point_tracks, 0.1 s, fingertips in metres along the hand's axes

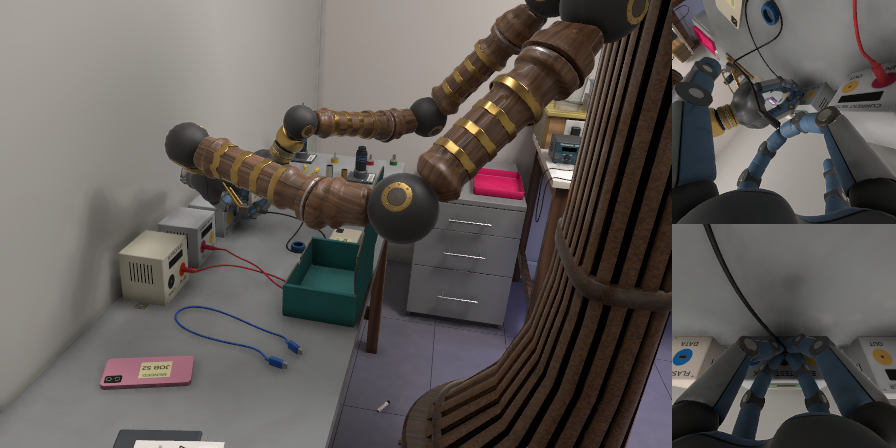R -234 -37 1533, -53 73 44, -72 -11 -69, 7, tips 0 -11 178, 13 1 179, 2 15 178, -12 -1 178. L -230 -87 1335, 12 19 97, -16 97 -17, 0, tips 0 7 163, 116 0 177, 0 -8 163, -116 0 177. Base. Camera 1465, 5 -91 -42
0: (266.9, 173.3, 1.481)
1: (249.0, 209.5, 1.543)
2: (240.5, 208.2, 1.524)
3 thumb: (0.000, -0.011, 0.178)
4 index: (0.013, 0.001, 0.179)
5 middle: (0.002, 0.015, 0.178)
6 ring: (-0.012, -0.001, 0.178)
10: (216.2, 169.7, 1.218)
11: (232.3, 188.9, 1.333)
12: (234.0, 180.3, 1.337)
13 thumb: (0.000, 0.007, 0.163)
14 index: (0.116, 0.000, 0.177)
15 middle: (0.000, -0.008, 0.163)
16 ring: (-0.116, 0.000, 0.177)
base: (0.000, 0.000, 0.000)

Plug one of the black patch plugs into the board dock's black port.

0: (263.4, 173.0, 1.483)
1: (244.6, 209.0, 1.542)
2: (238.2, 208.0, 1.529)
3 thumb: (0.000, 0.019, 0.156)
4 index: (-0.030, 0.000, 0.143)
5 middle: (0.000, -0.026, 0.144)
6 ring: (0.029, 0.000, 0.143)
10: (215.8, 169.9, 1.219)
11: (232.0, 189.1, 1.334)
12: (233.6, 180.5, 1.337)
13 thumb: (0.000, -0.006, 0.150)
14 index: (0.116, 0.000, 0.176)
15 middle: (-0.001, 0.009, 0.149)
